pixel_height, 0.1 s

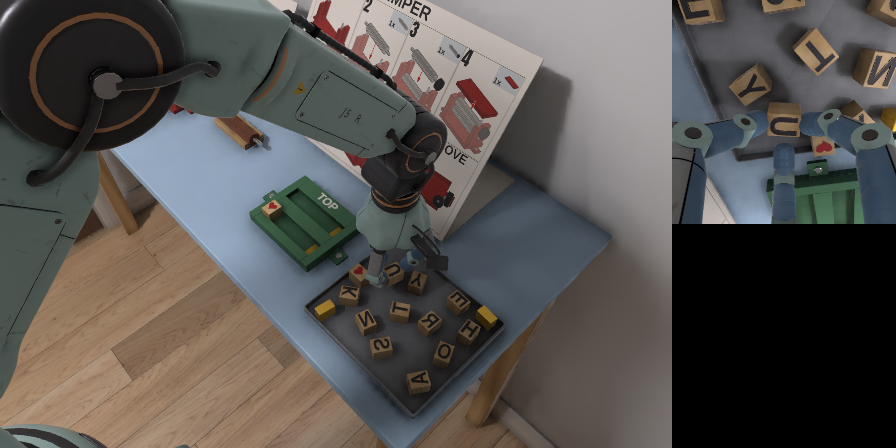R 59 645 432, 0 100 0, -100 0 -3, 24, tips 0 -22 146, 18 12 146, -15 9 144. Base. Camera 687, -2 79 62, 100 3 0

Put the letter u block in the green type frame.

R384252064499527501485t500503498i497496498m500500500 B500500500
